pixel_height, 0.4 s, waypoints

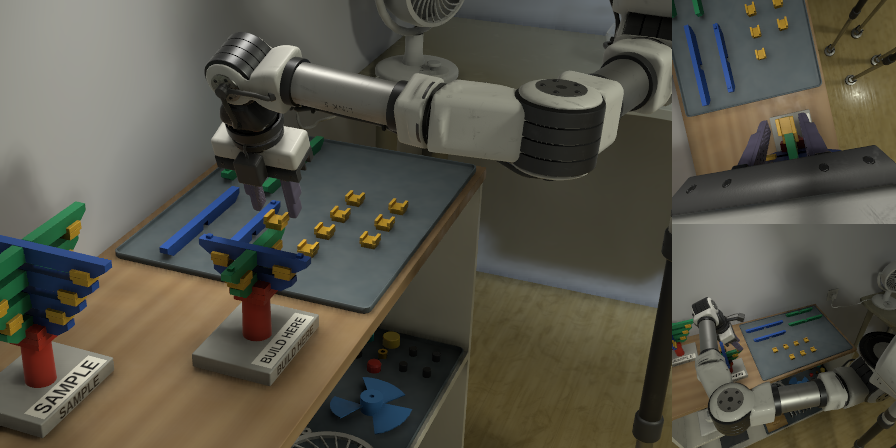R -73 634 1284, 14 93 35, 92 0 -40, 40. Base. Camera 814, 0 46 89, 100 -1 0

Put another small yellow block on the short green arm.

R287187171500500500500
